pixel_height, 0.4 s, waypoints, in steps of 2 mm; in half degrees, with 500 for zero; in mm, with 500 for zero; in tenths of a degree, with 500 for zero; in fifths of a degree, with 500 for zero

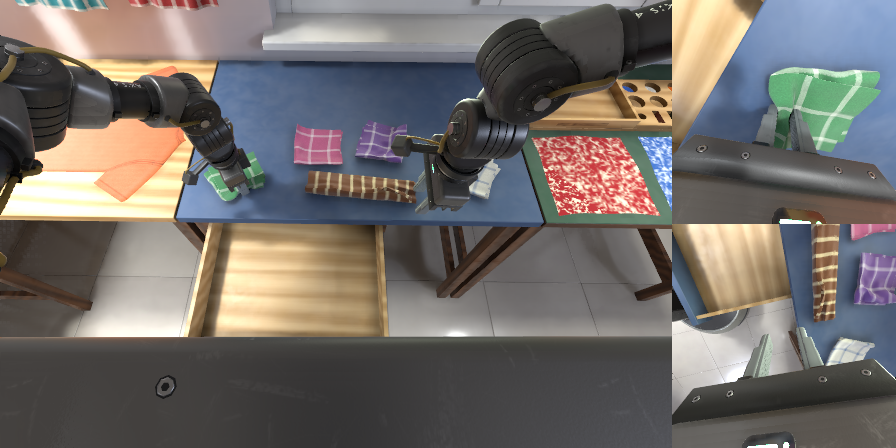R 158 514 329, -14 98 14, 0 -14 99, 35. L -238 693 478, 6 100 8, -47 -4 88, 20. Base. Head 0 62. Camera 1487, 0 88 47, 100 0 0

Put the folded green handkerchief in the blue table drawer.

R421197486501500500500 L241185396500500500492 E499500
